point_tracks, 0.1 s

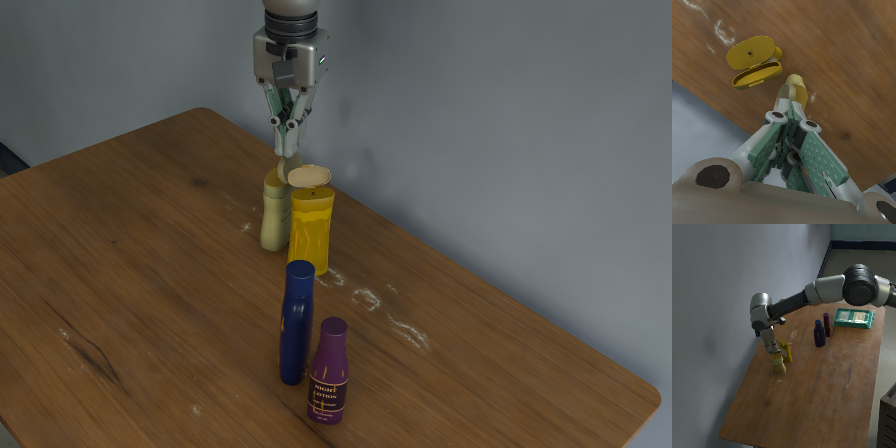R -59 -114 1067, -4 81 59, -93 -24 27, 0. Camera 716, 8 -80 -60
0: (290.0, 50.9, 0.996)
1: (296.6, 137.8, 1.065)
2: (282.6, 134.5, 1.070)

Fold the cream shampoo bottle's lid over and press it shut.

0: (288.7, 57.3, 1.002)
1: (291.8, 143.3, 1.070)
2: (277.8, 139.5, 1.075)
